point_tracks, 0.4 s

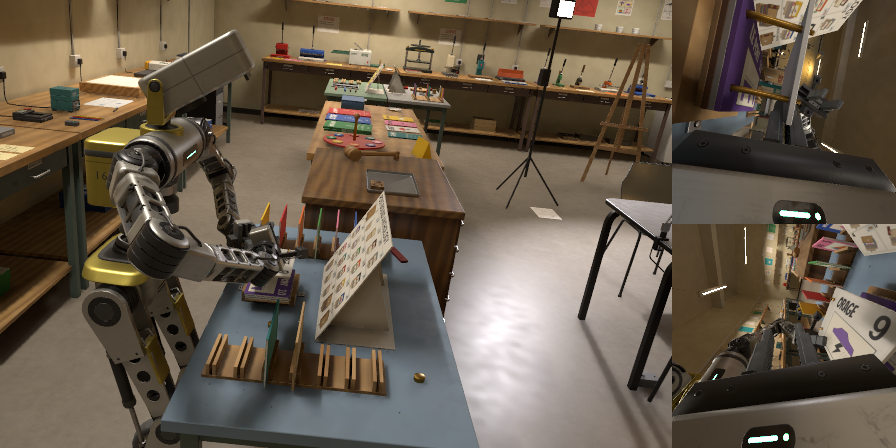R -159 22 1440, 2 -36 93, 29 89 34, 30. L -215 81 1554, 49 35 -80, 10 -93 -35, 5. Base. Camera 742, 10 -93 -35
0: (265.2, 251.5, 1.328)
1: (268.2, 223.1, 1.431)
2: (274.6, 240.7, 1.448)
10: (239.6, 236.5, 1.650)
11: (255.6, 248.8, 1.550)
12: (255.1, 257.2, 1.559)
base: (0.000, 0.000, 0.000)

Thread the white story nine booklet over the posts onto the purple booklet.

0: (265.2, 251.5, 1.328)
1: (268.0, 223.1, 1.431)
2: (274.5, 240.7, 1.448)
10: (239.5, 239.1, 1.653)
11: (255.5, 254.6, 1.556)
12: (254.8, 261.2, 1.563)
